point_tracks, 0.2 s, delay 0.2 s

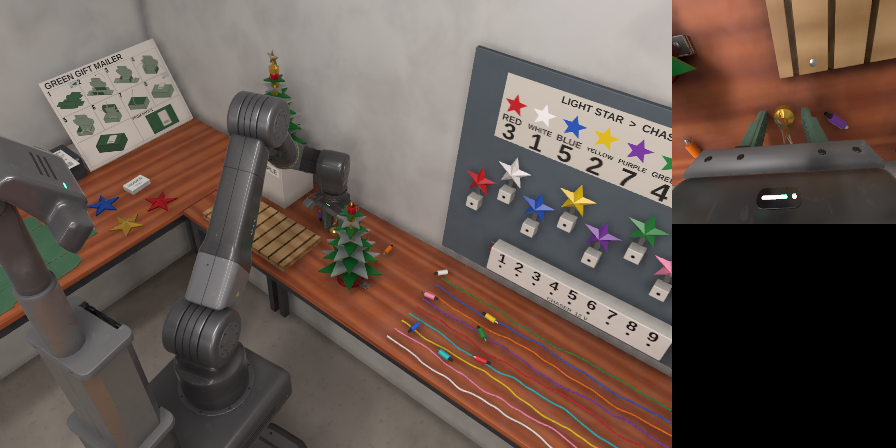R -3 14 1602, 1 73 68, -70 -49 52, 48. Base. Camera 1112, 0 -73 -68
0: (333.7, 195.8, 1.520)
1: (342.4, 233.8, 1.584)
2: (325.7, 222.1, 1.620)
base: (0.000, 0.000, 0.000)

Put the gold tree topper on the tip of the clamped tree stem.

0: (333.6, 195.7, 1.520)
1: (336.4, 229.6, 1.596)
2: (331.4, 226.1, 1.607)
